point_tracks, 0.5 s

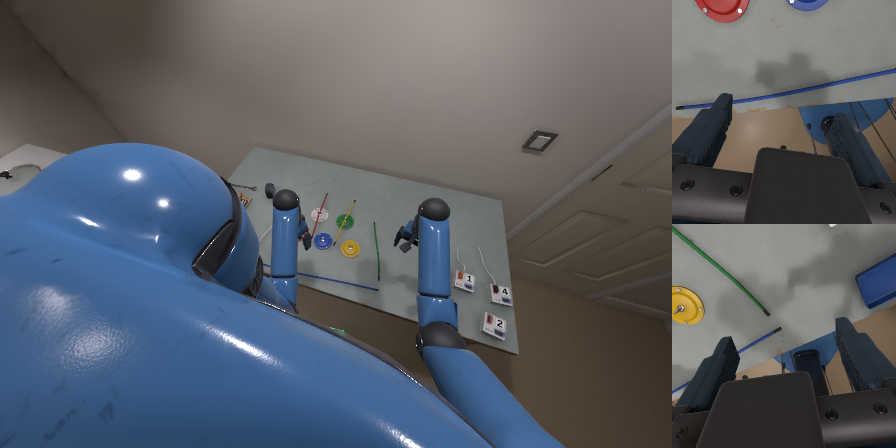R 261 90 783, 0 55 83, 81 48 -32, 94. L -147 58 849, 0 55 83, 81 48 -32, 94. Camera 938, 0 -55 -83
0: (420.4, 230.8, 0.683)
1: (394.8, 240.5, 0.802)
2: (424.9, 257.4, 0.765)
10: (291.1, 220.4, 0.749)
11: (307.9, 246.0, 0.831)
12: (285.1, 230.8, 0.867)

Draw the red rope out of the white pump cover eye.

0: (420.4, 231.1, 0.683)
1: (394.9, 240.7, 0.801)
2: (424.9, 257.7, 0.765)
10: (297.1, 217.3, 0.811)
11: (309.0, 236.4, 0.905)
12: (295.4, 229.7, 0.923)
